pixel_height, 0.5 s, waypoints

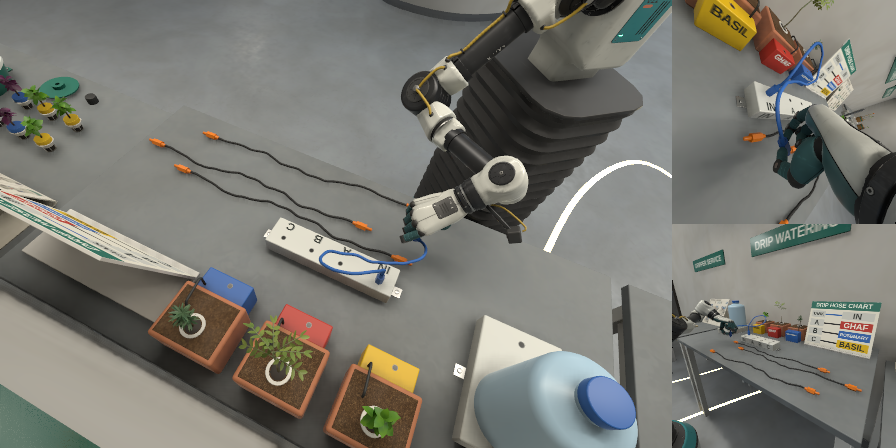R 223 614 378, -23 96 16, -89 -14 -44, 4, tips 18 33 106, 19 59 108, 7 45 63, -10 43 56, -22 42 51. Base. Camera 681, 7 83 55, 100 -9 0

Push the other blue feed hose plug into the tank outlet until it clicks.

R412235070500500500496t500506497i500493496m500500500r500500500l500500500
